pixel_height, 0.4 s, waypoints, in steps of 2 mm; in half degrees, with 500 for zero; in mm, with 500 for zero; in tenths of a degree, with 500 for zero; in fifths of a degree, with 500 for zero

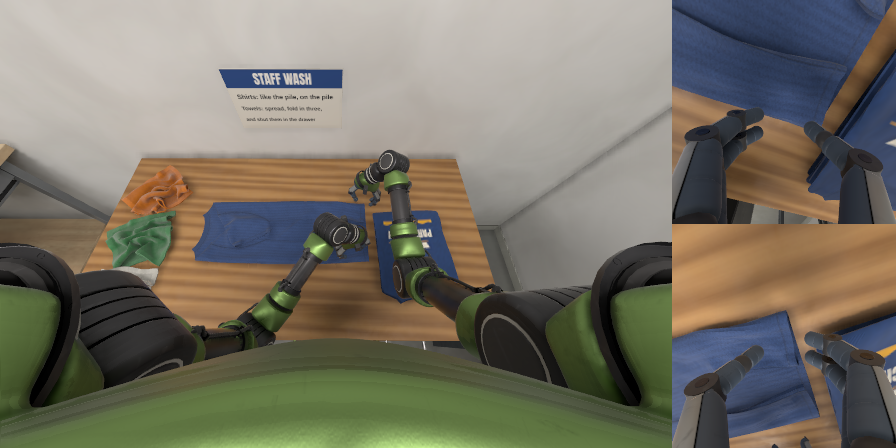R 111 761 495, 1 100 -1, 98 -1 -22, 45, tips 0 -31 146, 12 31 147, -12 30 147. L 57 766 280, 1 100 0, 95 -1 30, 44, tips 0 31 146, 12 -30 147, -12 -30 147. Base. Head 0 63. Camera 1663, 0 89 45, 100 0 0

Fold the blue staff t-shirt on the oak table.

R356202433500484500501t500500500i500500500m500500500 L359251434500510497500t500500500i500501500m500501500 B500500500
